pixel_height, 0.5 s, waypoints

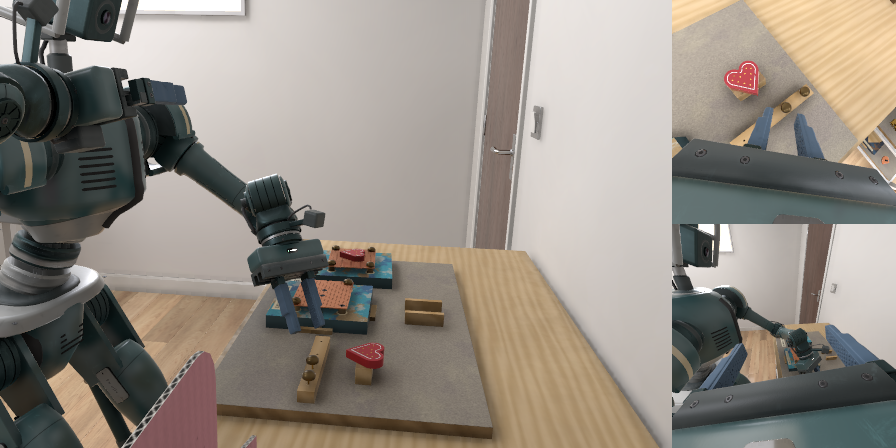R -230 41 664, 27 7 96, 94 -24 -24, 110. L -37 360 804, 32 81 -49, -83 0 -55, 31. Base. Camera 458, 1 25 97, 100 -2 0

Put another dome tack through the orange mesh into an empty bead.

R129106416 L313352060500501500500
